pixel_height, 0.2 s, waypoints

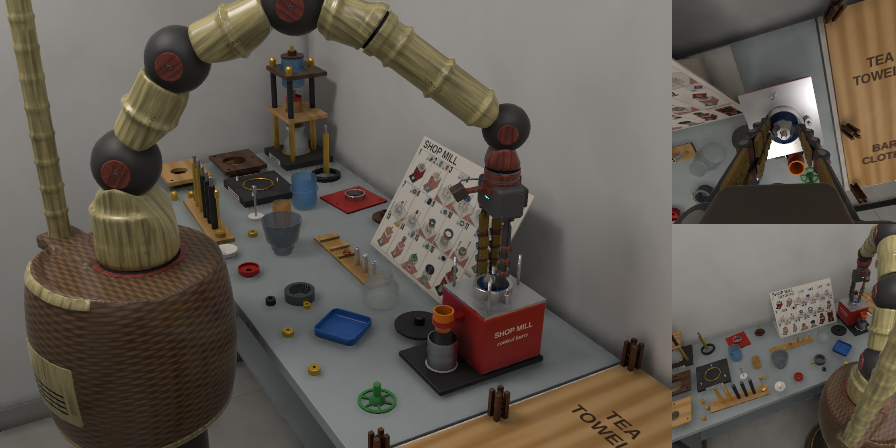R 283 718 1298, 0 100 0, 25 0 -97, 43. Camera 907, -1 43 90, 100 2 0

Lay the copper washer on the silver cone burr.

R493255215500500500500
